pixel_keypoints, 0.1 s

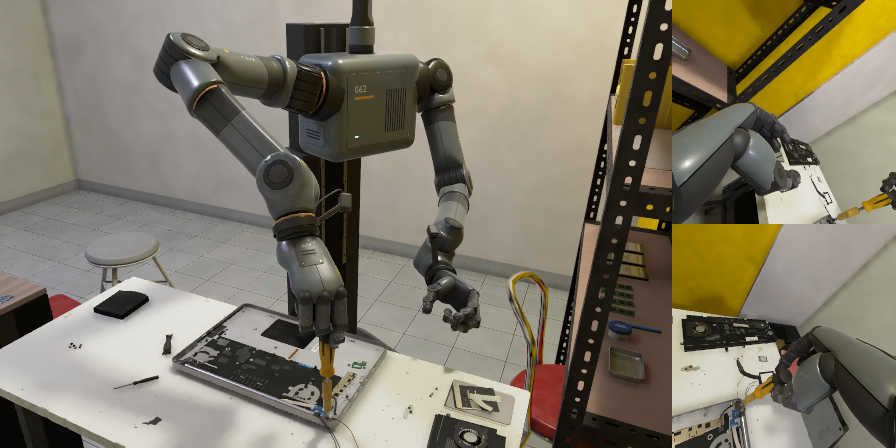R -15 152 711, 2 94 35, 35 32 -88, 6, tips 17 30 123, 25 62 124, 6 45 63, -14 43 56. L 193 161 925, -56 35 -75, -83 -29 47, 40, tips 16 -18 123, 26 -75 124, 6 -75 124, -13 -40 67. Camera 582, 1 -92 -38

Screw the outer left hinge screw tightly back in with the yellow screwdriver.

R487546505488660499487671506t504515496i499485494m500500500r500500500 L630588500589623501623643498t500500500i500500500m500501500r500500499
